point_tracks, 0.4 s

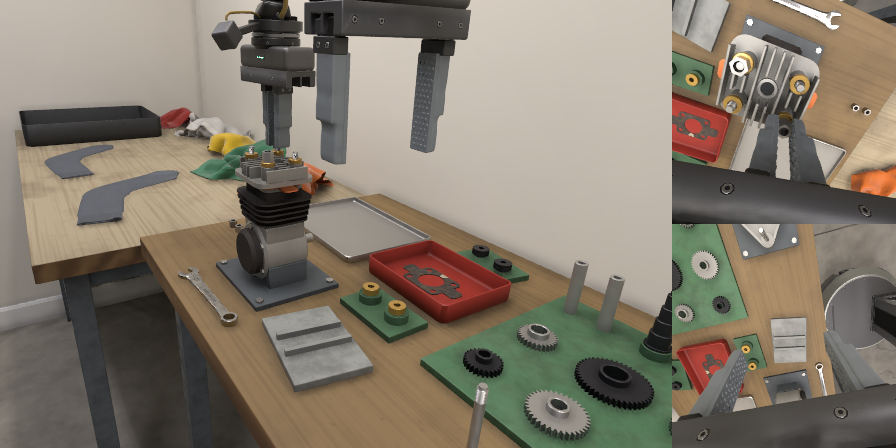R 35 -64 359, -3 93 37, -84 18 -52, 76. L -82 -121 662, -3 93 37, -65 -30 70, 12. Base. Camera 339, 3 -93 -37
0: (392.6, -39.3, 0.315)
1: (426.7, 134.3, 0.384)
2: (327.2, 145.1, 0.335)
10: (275.1, 45.5, 0.618)
11: (270.3, 134.8, 0.674)
12: (283.1, 138.7, 0.651)
base: (0.000, 0.000, 0.000)

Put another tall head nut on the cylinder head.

0: (392.9, -39.2, 0.315)
1: (427.0, 134.4, 0.384)
2: (327.5, 145.2, 0.335)
10: (275.3, 46.3, 0.618)
11: (267.5, 134.7, 0.679)
12: (286.6, 140.4, 0.646)
